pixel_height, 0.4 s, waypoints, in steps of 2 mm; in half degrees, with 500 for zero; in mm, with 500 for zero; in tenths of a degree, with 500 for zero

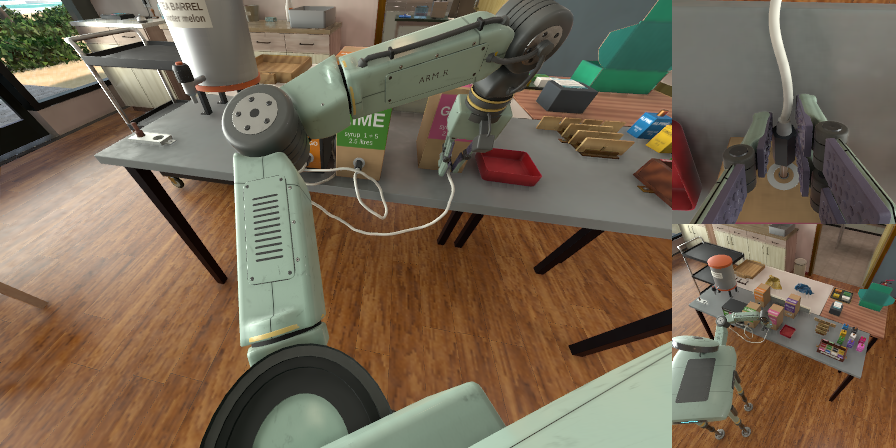R 260 284 445, 5 96 26, -98 0 19, 16. Base. Camera 1137, 0 74 68, 100 0 0

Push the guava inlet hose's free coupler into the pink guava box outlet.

R448159427500500500494 B500500500
